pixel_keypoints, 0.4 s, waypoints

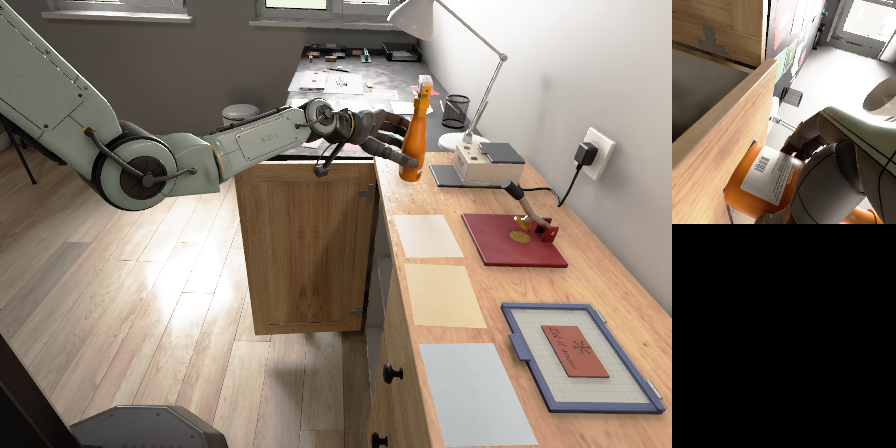R 167 -163 883, 91 38 17, 8 -57 82, 74, tips 22 10 149, 28 103 150, 5 103 150, -16 101 146. Camera 1251, 3 -82 -57

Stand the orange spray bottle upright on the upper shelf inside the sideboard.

R490362475540404490538382478t499528497i500484499m500492499r500497500
